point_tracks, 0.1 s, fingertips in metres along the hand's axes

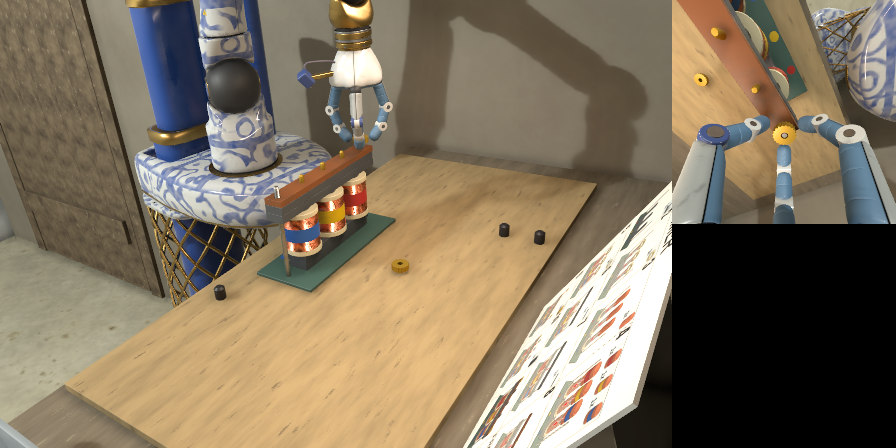R 42 -153 987, 9 88 46, 7 -47 88, 37, tips 0 -27 146, 23 14 146, -23 13 147. Base. Camera 498, -9 -88 -46
0: (354.2, 64.5, 0.932)
1: (358.5, 140.3, 0.962)
2: (359.7, 129.4, 1.013)
3 thumb: (0.000, -0.027, 0.146)
4 index: (0.023, 0.014, 0.146)
5 middle: (-0.023, 0.013, 0.147)
base: (0.000, 0.000, 0.000)

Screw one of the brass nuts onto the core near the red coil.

0: (354.3, 64.0, 0.932)
1: (366.5, 138.7, 0.964)
2: (352.1, 130.0, 1.011)
